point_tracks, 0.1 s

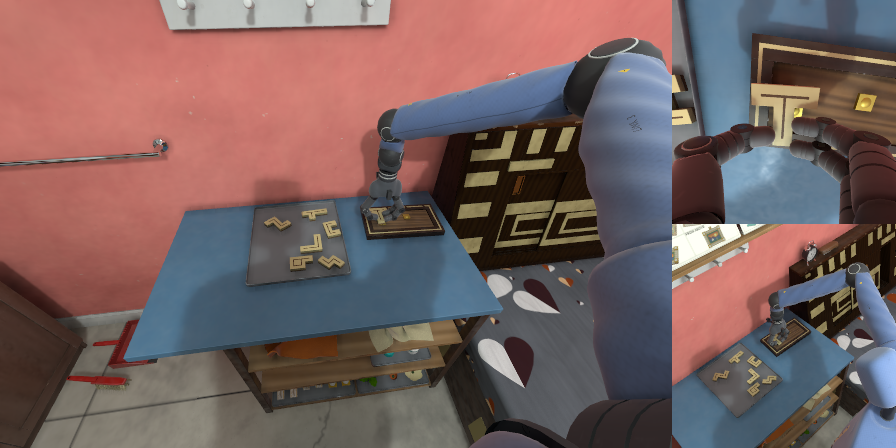R 166 -21 1009, -1 74 68, 99 -9 11, 17, tips 0 -22 159, 15 18 160, -15 18 160. Base. Camera 733, 0 -73 -68
0: (384.0, 190.8, 0.928)
1: (374.9, 217.7, 1.007)
2: (384.6, 216.8, 1.011)
3: (0.000, -0.022, 0.159)
4: (0.015, 0.018, 0.160)
5: (-0.015, 0.018, 0.160)
base: (0.000, 0.000, 0.000)

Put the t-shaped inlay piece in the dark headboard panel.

0: (394.3, 188.3, 0.940)
1: (386.6, 214.7, 1.020)
2: (392.3, 214.2, 1.022)
3: (0.000, -0.016, 0.156)
4: (0.015, 0.014, 0.158)
5: (-0.015, 0.014, 0.158)
